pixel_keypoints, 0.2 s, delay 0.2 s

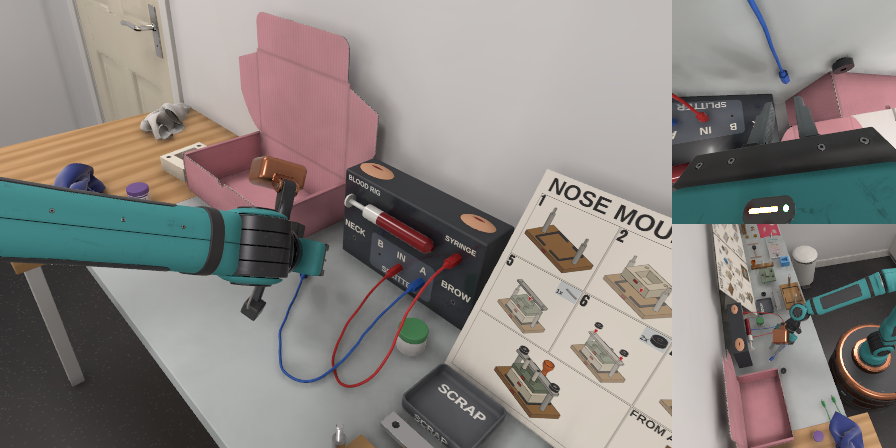R -53 52 797, 20 11 97, -96 -17 21, 28. Camera 554, 3 -83 -56

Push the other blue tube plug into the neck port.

R441543508477552508449544507
